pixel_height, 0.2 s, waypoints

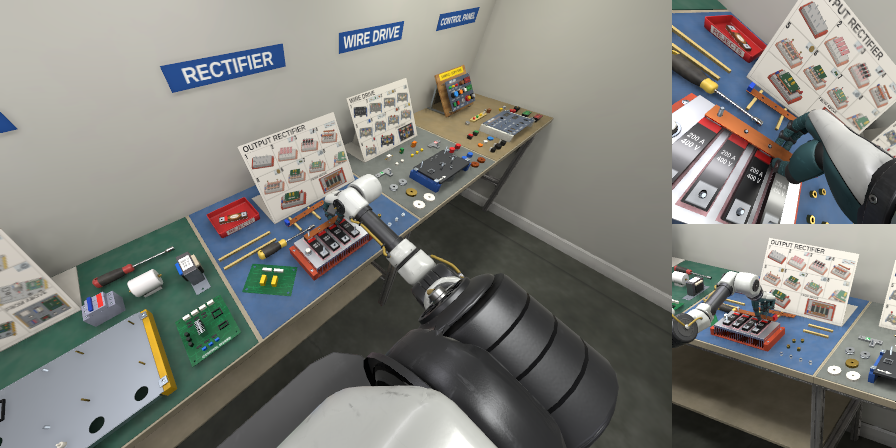R -7 618 582, -3 100 3, -65 -4 76, 17, tips 16 30 124, 24 62 126, 7 62 126, -10 42 56, -22 41 51. Base. Head -40 48. Camera 699, 0 74 67, 100 0 0

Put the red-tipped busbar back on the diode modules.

R333219074500501499486t501517495i499492498m499492496r500500500l501499500 B500500500
